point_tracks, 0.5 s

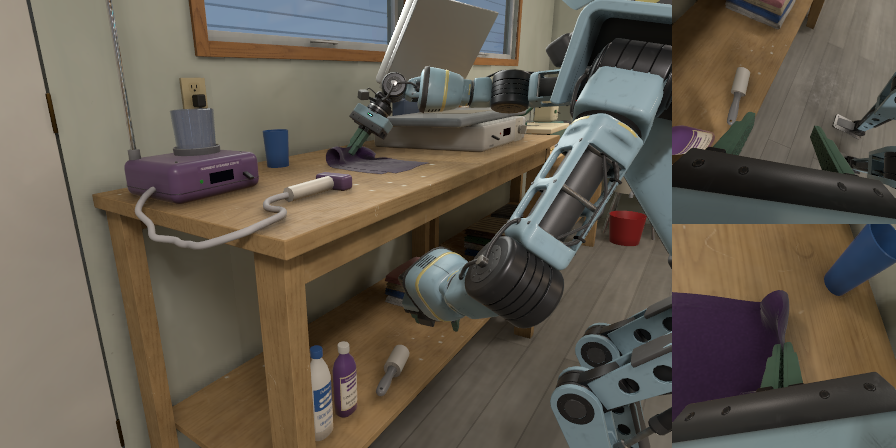R 43 -210 1283, -57 82 8, -72 -54 44, 2. L 237 230 1069, 32 57 76, 89 11 -45, 78. Camera 1064, -4 -96 -28
0: (374.9, 113.2, 1.274)
1: (353.3, 150.6, 1.279)
2: (347.5, 146.9, 1.288)
10: (427.7, 298.0, 0.978)
11: (456.8, 325.1, 1.047)
12: (415.8, 316.5, 1.091)

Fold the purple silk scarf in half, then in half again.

0: (373.1, 117.9, 1.281)
1: (350.6, 154.6, 1.288)
2: (344.8, 150.4, 1.297)
10: (427.8, 298.0, 0.978)
11: (457.0, 325.1, 1.046)
12: (415.9, 316.5, 1.091)
